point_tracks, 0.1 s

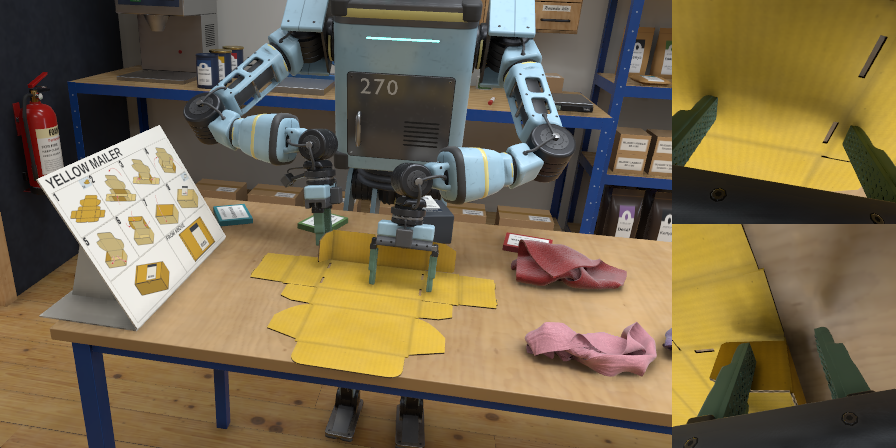R -27 31 1309, 6 99 14, 22 -15 96, 51. L 132 118 1191, -9 99 12, 98 11 -19, 106. Base. Camera 571, 3 -93 -38
0: (319.7, 183.5, 1.292)
1: (319.1, 239.6, 1.275)
2: (326.8, 234.2, 1.343)
10: (405.9, 222.8, 1.176)
11: (430.6, 284.8, 1.179)
12: (369.4, 276.8, 1.203)
base: (0.000, 0.000, 0.000)

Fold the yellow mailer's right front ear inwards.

0: (331.9, 184.1, 1.288)
1: (330.5, 241.1, 1.262)
2: (339.3, 234.3, 1.347)
10: (405.5, 226.8, 1.181)
11: (430.5, 288.4, 1.185)
12: (369.6, 280.4, 1.210)
